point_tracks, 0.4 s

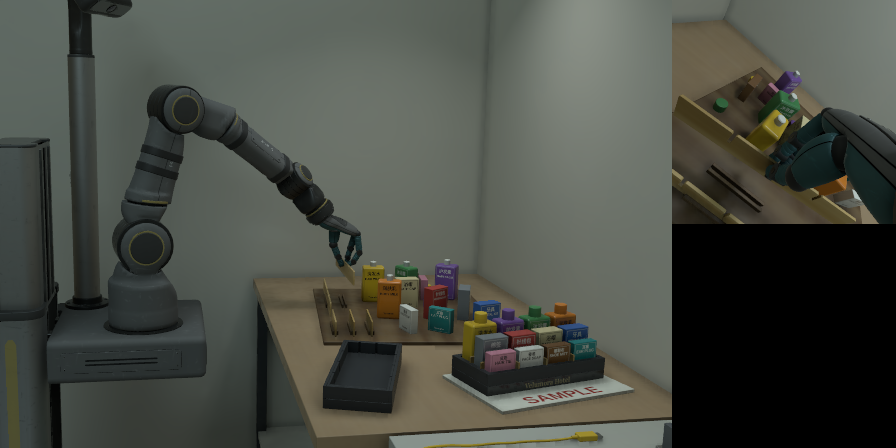R 21 83 1795, 2 97 25, 100 -4 6, 0, tips 12 31 104, 18 43 106, 3 45 105. Base. Camera 470, 2 -99 -16
0: (343.3, 207.7, 1.766)
1: (339.9, 260.9, 1.795)
2: (349.1, 260.5, 1.796)
3: (0.012, 0.031, 0.104)
4: (0.018, 0.043, 0.106)
5: (0.003, 0.045, 0.105)
base: (0.000, 0.000, 0.000)

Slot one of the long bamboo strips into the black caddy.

0: (365.5, 193.5, 1.682)
1: (362.0, 249.5, 1.711)
2: (371.5, 249.2, 1.711)
3: (0.013, 0.034, 0.104)
4: (0.018, 0.043, 0.105)
5: (0.003, 0.044, 0.104)
